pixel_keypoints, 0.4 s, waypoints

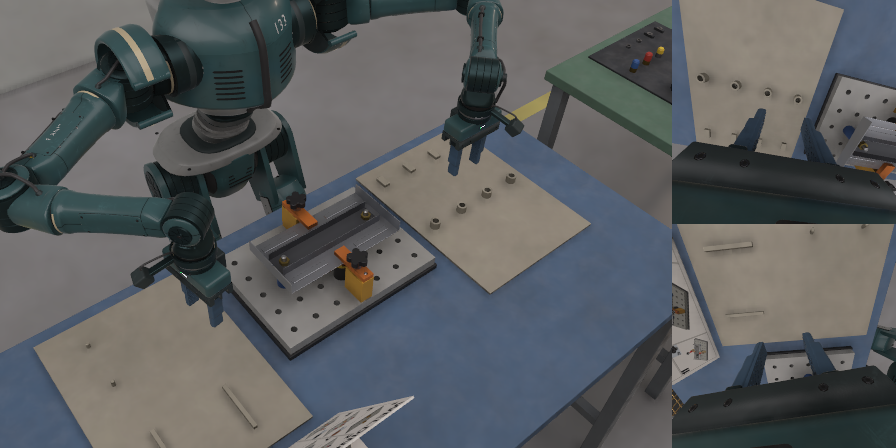R -215 137 1176, -3 69 72, -73 -51 46, 51. L 256 -122 1442, -3 69 72, -78 43 -45, 50. Base. Camera 1971, 3 -69 -72

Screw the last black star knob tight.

done
